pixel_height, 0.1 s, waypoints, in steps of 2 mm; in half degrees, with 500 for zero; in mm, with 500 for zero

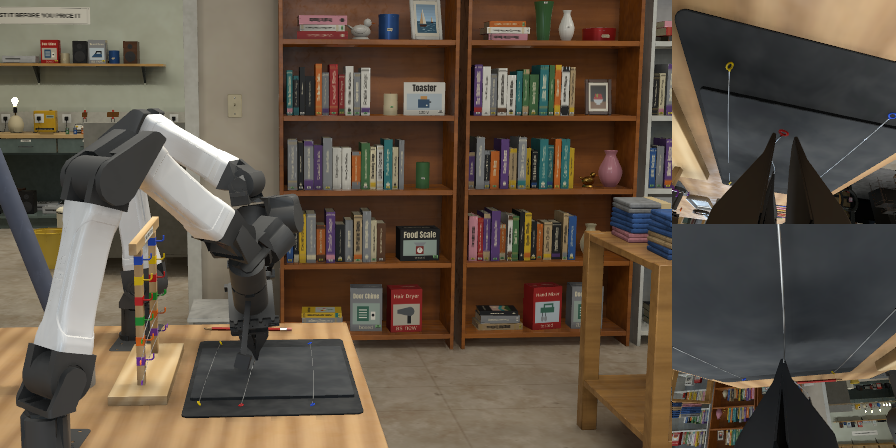R -133 446 1556, 0 75 66, -99 8 -8, 0. L -153 422 1706, 3 91 -42, 100 0 9, 16. Camera 1303, 0 14 99, 100 0 0

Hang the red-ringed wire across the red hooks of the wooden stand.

R255353428499500502500 L250317440501500500500
